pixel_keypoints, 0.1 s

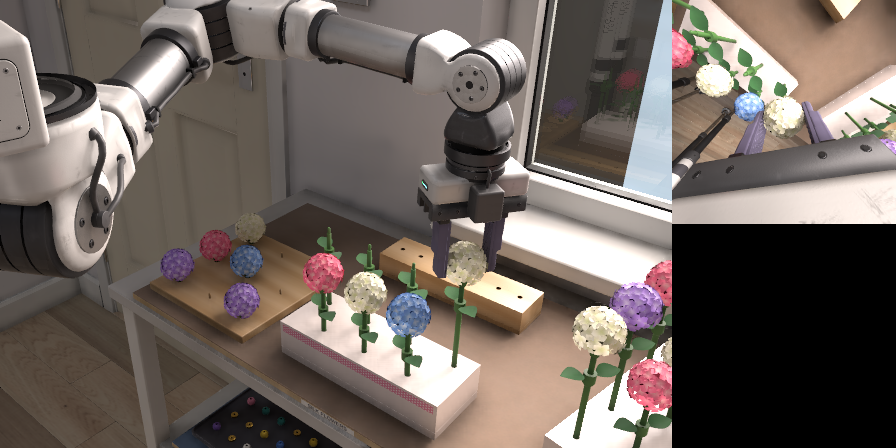R 150 45 821, -1 87 49, 97 -11 21, 49. Base. Camera 1408, 0 -88 -48

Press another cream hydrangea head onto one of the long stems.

R637416500601561501651550499
